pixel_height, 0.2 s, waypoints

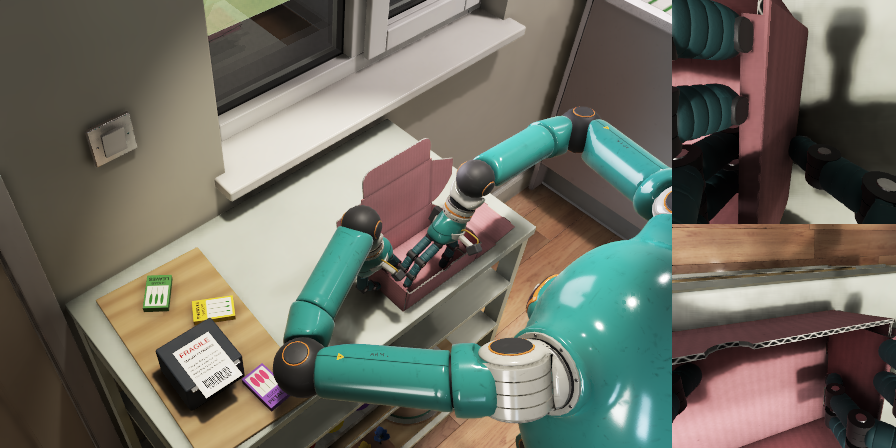R 212 1184 927, -31 93 -20, -70 -37 -61, 116, tips 0 -65 145, 12 69 144, -12 68 145. L 119 1212 917, 22 96 19, -71 28 -65, 7, tips 0 11 145, 12 -12 146, -12 -13 146. Base. Camera 1242, 2 75 66, 100 -2 0

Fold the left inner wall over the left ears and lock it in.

R426271044503500496487t500500501i500482504m500486504 L378280030500500500493t500498499i500504499m500503498 B500500500
